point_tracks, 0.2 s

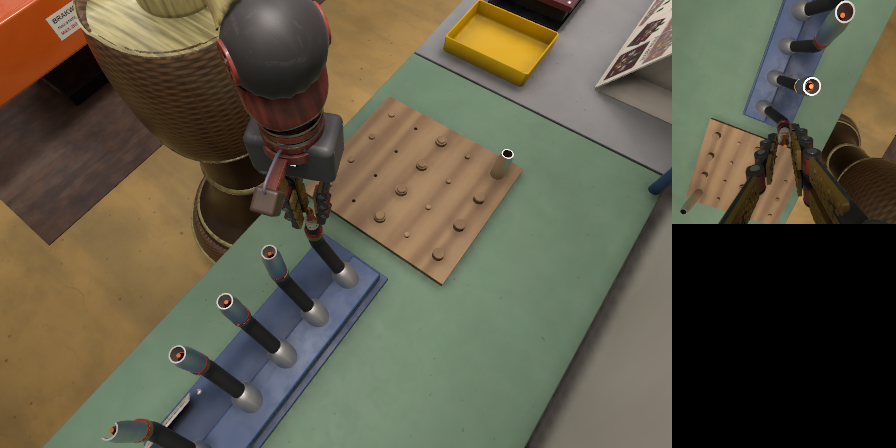R -35 -18 578, 4 43 90, -97 -19 14, 18. Camera 711, -5 -44 -90
0: (298.5, 158.9, 0.470)
1: (322.7, 212.0, 0.575)
2: (295.8, 206.8, 0.580)

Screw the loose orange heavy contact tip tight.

0: (298.3, 158.9, 0.470)
1: (316.2, 210.8, 0.577)
2: (301.9, 208.0, 0.579)
